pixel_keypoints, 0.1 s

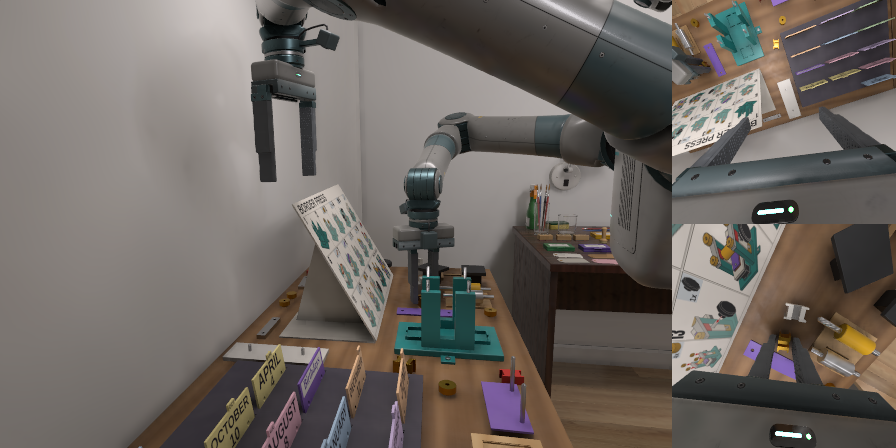R 200 167 981, 3 98 18, 99 -6 15, 31. L -76 -88 711, 4 98 17, -39 17 -90, 128. Camera 363, -3 -98 -17

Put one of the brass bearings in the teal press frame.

R585531500582607502590606498 L450309500
